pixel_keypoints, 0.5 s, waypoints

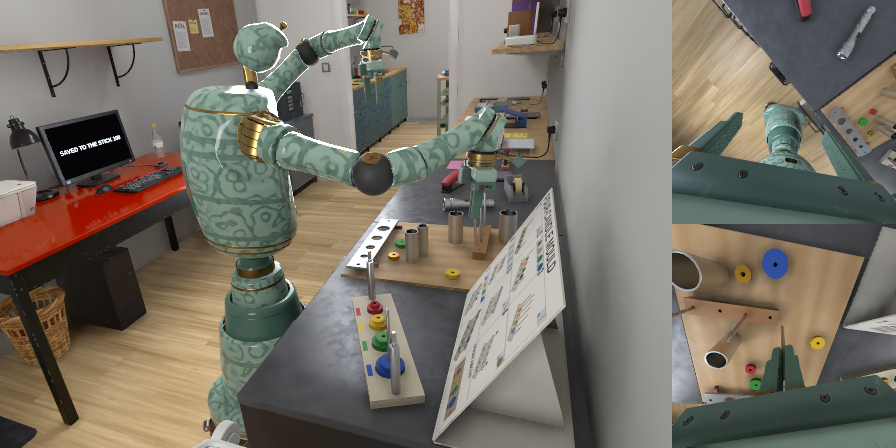R 338 -28 1101, -1 93 37, 0 37 -93, 5. L 126 -417 1498, 8 92 38, 24 35 -90, 110. Base. Camera 569, -8 -92 -38

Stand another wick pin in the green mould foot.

R605445356598522361599527365 L535255499543315499531309499
